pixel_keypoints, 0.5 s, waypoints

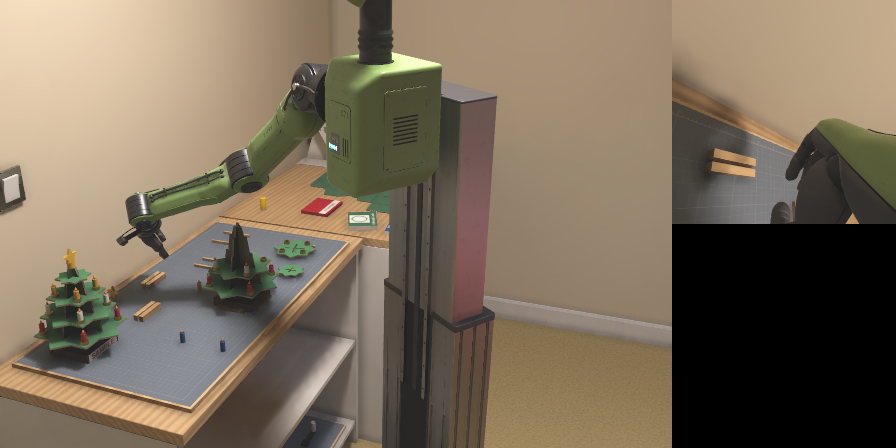R -471 82 2012, 39 71 58, -55 -32 77, 15, tips 17 26 107, 17 68 108, 6 44 74, -10 40 66. Base. Camera 949, -1 -92 -38

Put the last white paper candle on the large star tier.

R304494501331545501326538501t500500500i500500500m500500500r500500500 B500500455
